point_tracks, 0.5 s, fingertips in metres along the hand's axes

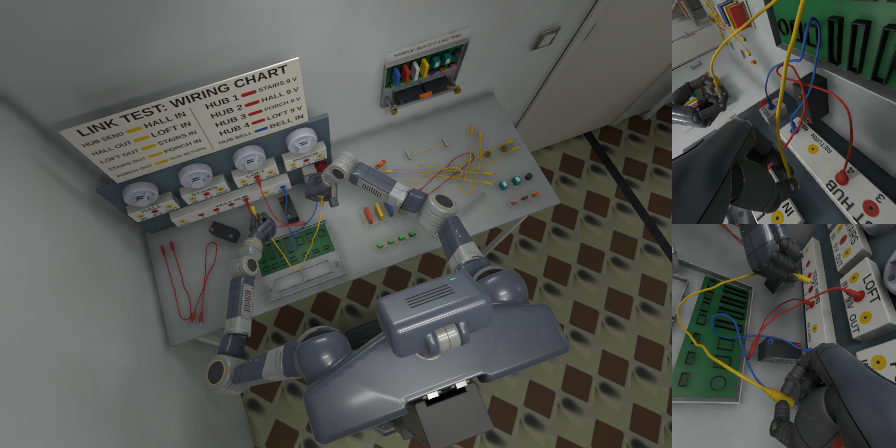R -47 -82 1437, 20 37 91, -97 -2 23, 0, tips 18 35 106, 19 55 109, 7 45 63, -10 42 56, -22 41 51. L -268 -24 1422, -46 -65 61, -89 27 -37, 0, tips 16 -37 124, 17 -54 125, 6 -45 63, -10 -42 57, -22 -41 52. Base. Camera 1474, -3 -36 -93
0: (312.4, 183.1, 1.328)
1: (324.2, 199.1, 1.435)
2: (318.4, 199.1, 1.439)
3 thumb: (0.018, 0.035, 0.106)
4 index: (0.019, 0.055, 0.109)
5 middle: (0.007, 0.045, 0.063)
6 ring: (-0.010, 0.042, 0.056)
7 little: (-0.022, 0.041, 0.051)
10: (268.5, 239.8, 1.348)
11: (252.9, 216.7, 1.418)
12: (258.6, 215.2, 1.425)
13 thumb: (0.016, -0.037, 0.124)
14 index: (0.017, -0.054, 0.125)
15 middle: (0.006, -0.045, 0.063)
16 ring: (-0.010, -0.042, 0.057)
17 little: (-0.022, -0.041, 0.052)
base: (0.000, 0.000, 0.000)

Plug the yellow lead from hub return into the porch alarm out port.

0: (312.5, 183.0, 1.328)
1: (324.1, 199.1, 1.435)
2: (318.5, 199.0, 1.439)
3 thumb: (0.019, 0.048, 0.099)
4 index: (0.021, 0.041, 0.100)
5 middle: (0.007, 0.045, 0.062)
6 ring: (-0.011, 0.042, 0.057)
7 little: (-0.021, 0.041, 0.051)
10: (273.5, 236.2, 1.411)
11: (258.3, 214.4, 1.481)
12: (263.7, 212.9, 1.488)
13 thumb: (0.016, -0.044, 0.122)
14 index: (0.018, -0.045, 0.123)
15 middle: (0.006, -0.045, 0.064)
16 ring: (-0.011, -0.042, 0.057)
17 little: (-0.021, -0.040, 0.052)
